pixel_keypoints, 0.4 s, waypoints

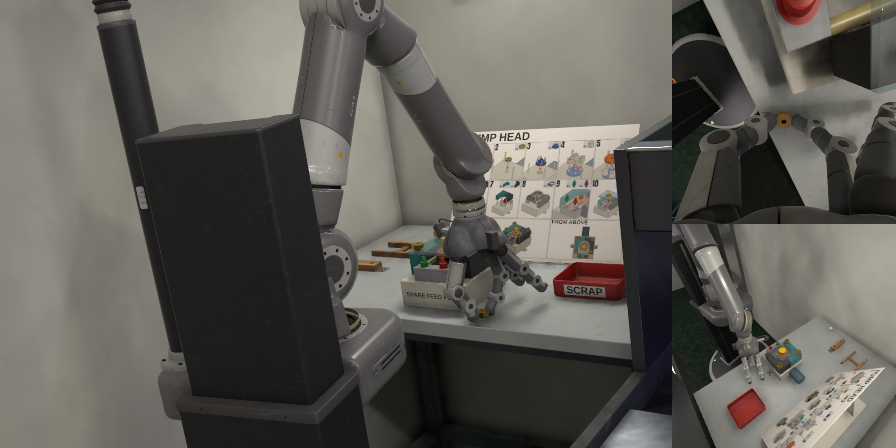R 269 152 1602, 16 96 23, 85 -25 46, 18, tips 0 -22 175, 30 122 160, 0 19 178, -30 122 160. Camera 597, -16 -96 -24

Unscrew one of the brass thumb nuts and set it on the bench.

R635532501638626503648621499t500506498i500502498m500486495r500502498
